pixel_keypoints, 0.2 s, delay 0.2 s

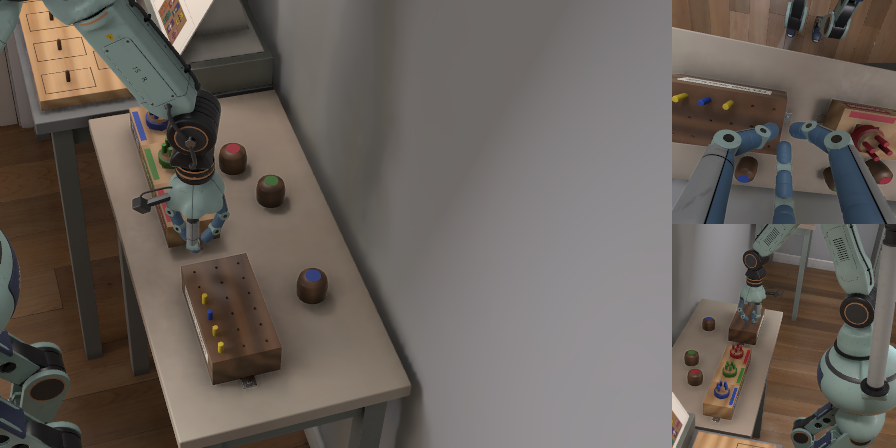R -226 23 1755, -8 68 73, 2 -73 68, 16, tips 0 -15 146, 14 8 147, -14 8 147. Base. Camera 1427, 7 -68 -72

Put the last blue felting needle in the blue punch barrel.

R372512465371601467373579466t500501500i499500500m501500500 B500500500
